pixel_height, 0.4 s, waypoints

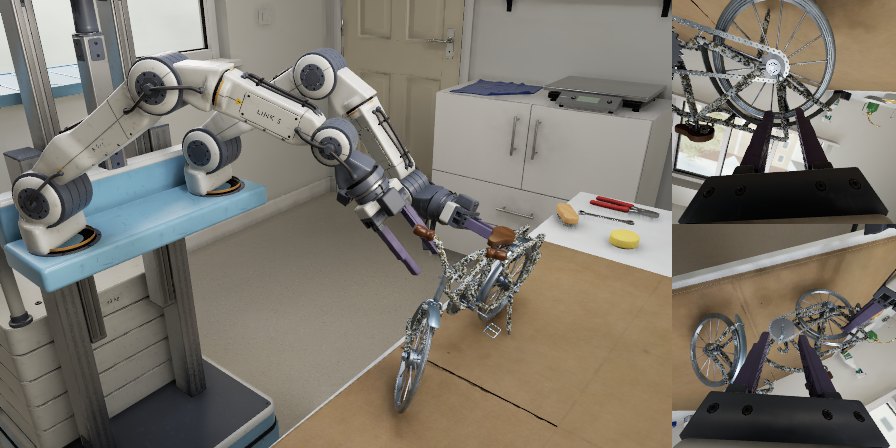R 138 448 839, 60 79 -13, 69 -42 59, 42. L 316 473 928, 71 21 -68, 57 39 72, 32. Camera 623, -1 42 91, 100 2 0

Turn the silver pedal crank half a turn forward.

R426260171 L512244150500500500475
